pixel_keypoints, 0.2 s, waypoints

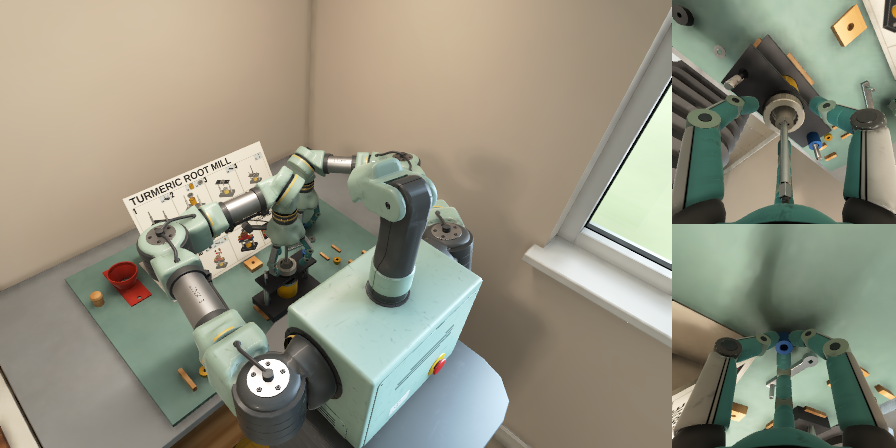R -105 3 1414, -7 75 66, 76 46 -45, 14, tips 0 -15 146, 13 7 146, -13 7 146. L -128 94 1135, -6 74 67, -54 -59 60, 66, tips 0 41 146, 35 -20 146, -36 -20 147. Base. Camera 986, 6 -74 -67

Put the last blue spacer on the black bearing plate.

R467448482464490481468495486t500509496i487493493m513493493 L442493476436531478451563477t500500500i500500500m500500500 B500500500
